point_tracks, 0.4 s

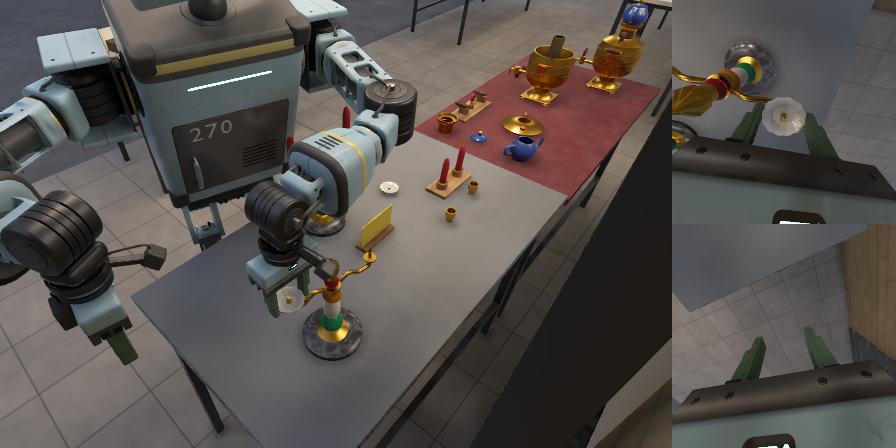R -307 164 594, 0 74 67, 62 53 -58, 54. L -84 133 743, 0 73 68, -72 47 -51, 56. Base. Camera 1565, 0 -73 -68
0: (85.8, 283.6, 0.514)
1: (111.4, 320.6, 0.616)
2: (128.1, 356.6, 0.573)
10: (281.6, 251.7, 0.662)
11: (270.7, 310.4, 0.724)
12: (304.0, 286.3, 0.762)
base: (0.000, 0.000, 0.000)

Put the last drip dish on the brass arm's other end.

0: (86.0, 283.8, 0.514)
1: (111.4, 320.8, 0.616)
2: (128.1, 356.8, 0.573)
10: (281.7, 252.1, 0.662)
11: (266.0, 314.2, 0.719)
12: (308.4, 283.4, 0.768)
